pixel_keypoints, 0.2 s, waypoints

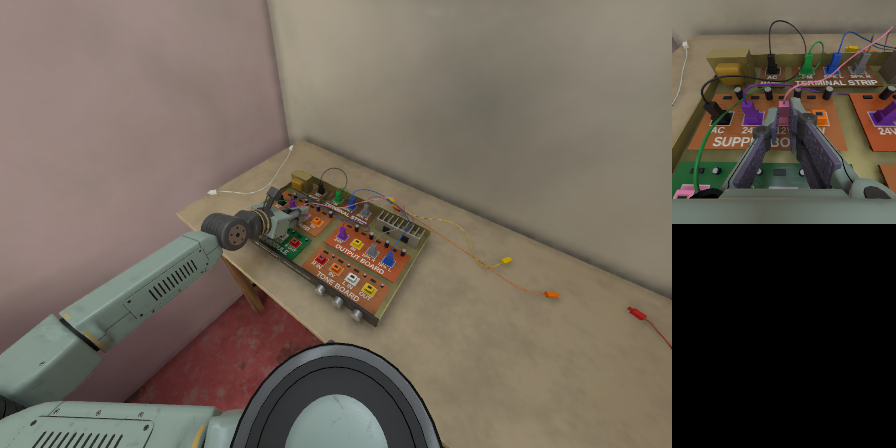R -106 -33 703, 48 -20 86, 82 45 -35, 12. Base. Camera 549, 0 -67 -74

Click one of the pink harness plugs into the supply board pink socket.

R436496522461485518467489524 B500500500
